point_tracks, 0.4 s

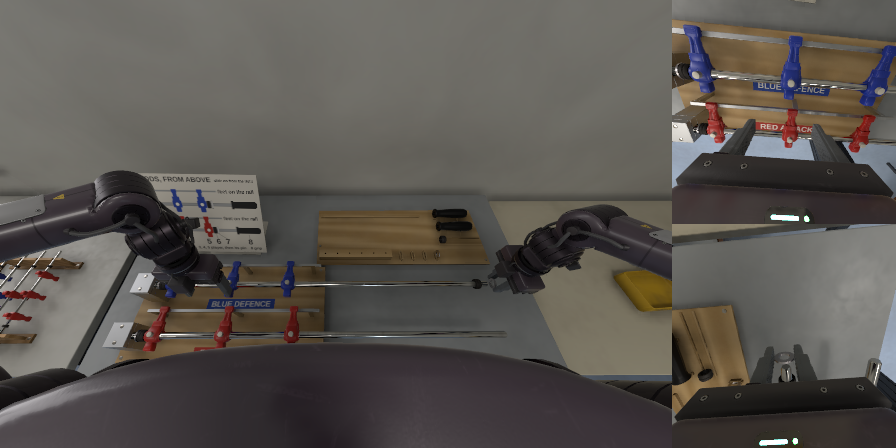R 448 164 645, 0 56 83, 1 83 -56, 27. L -302 158 546, 1 67 74, 100 0 0, 80. Base. Head 0 56. Camera 711, 0 -56 -83
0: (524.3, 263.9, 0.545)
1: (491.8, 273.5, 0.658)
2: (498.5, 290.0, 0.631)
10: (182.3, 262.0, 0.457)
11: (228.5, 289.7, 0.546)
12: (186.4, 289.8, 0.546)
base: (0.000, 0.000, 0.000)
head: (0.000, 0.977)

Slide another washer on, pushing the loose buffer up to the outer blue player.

0: (518.0, 264.5, 0.546)
1: (487.3, 275.7, 0.656)
2: (492.4, 288.7, 0.635)
10: (182.2, 262.1, 0.457)
11: (228.5, 289.7, 0.546)
12: (186.4, 289.9, 0.546)
head: (0.001, 0.975)
